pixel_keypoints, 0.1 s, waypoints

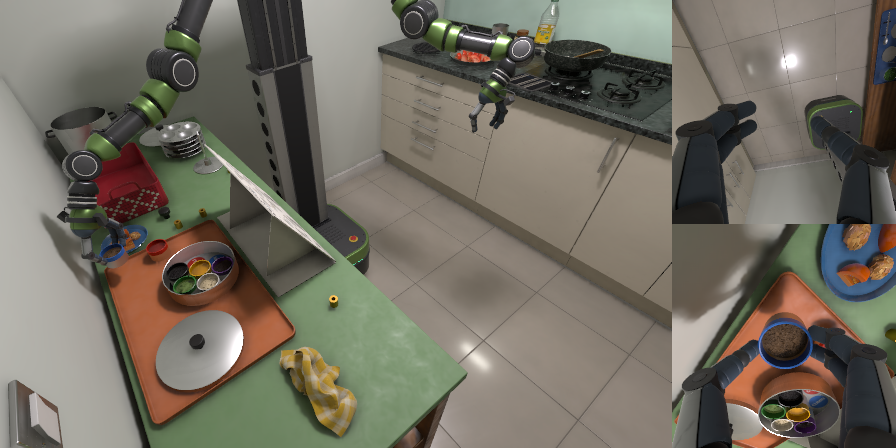R -608 73 955, 6 74 67, 14 -68 72, 50, tips 0 -34 145, 12 33 147, -12 34 146. L 510 -337 1214, 6 74 67, -95 26 -20, 60, tips 0 39 145, 12 -38 147, -12 -38 147. Base. Camera 1627, -6 -74 -67

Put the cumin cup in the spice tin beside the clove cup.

R268484507287545511295523501t500515497i500487498m500487498 L655300500639354500656348499t500500500i500500500m500500500 B501500500
